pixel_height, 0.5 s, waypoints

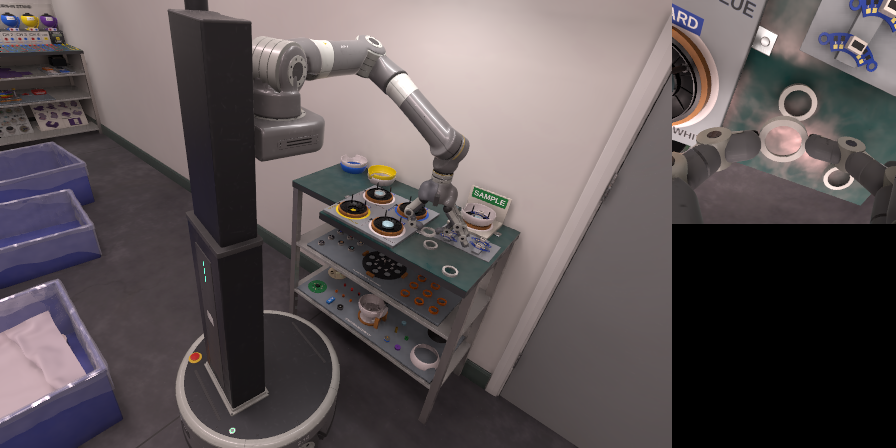R 349 610 983, 2 100 0, 95 -2 -32, 37, tips 0 -32 158, 30 113 167, 0 29 160, -30 112 167. Base. Camera 674, 5 53 85, 100 -9 0

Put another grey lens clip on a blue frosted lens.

R395214073500521502485t500502499i500504497m500497499r500499501 B500500500
